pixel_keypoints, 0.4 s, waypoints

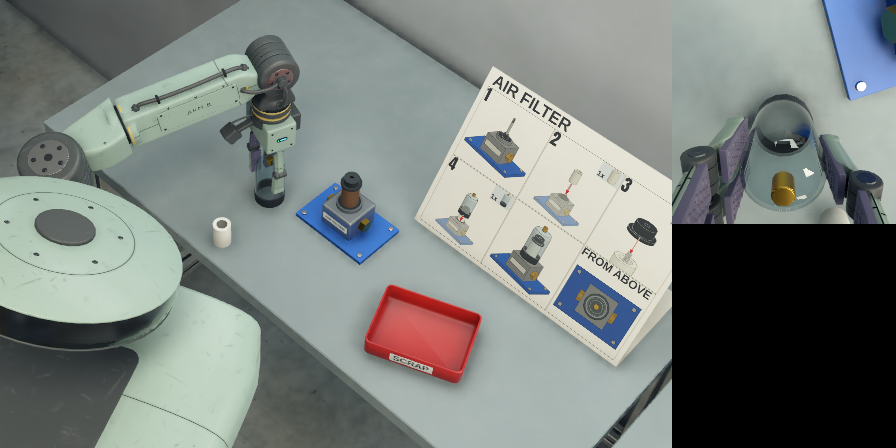R -112 -88 1901, -6 63 77, 46 71 -54, 49. Base. Camera 2341, 6 -63 -78

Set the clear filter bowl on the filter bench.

R434348500424398502443446499 B500500500
